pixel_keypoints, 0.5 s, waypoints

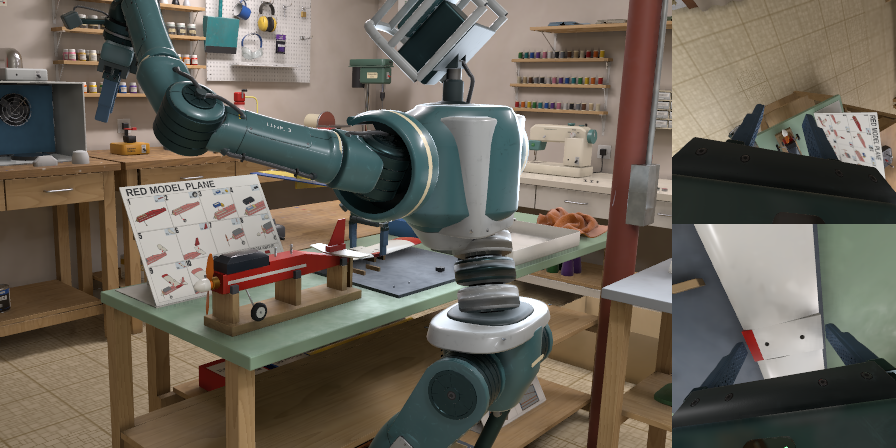R 95 70 2106, -2 98 19, -70 -15 69, 110. L -397 -196 1216, -34 89 32, -17 -39 91, 55. Base. Camera 517, 2 -98 -19

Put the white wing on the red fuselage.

R532477500542539507520531494 L287228500 B500500500
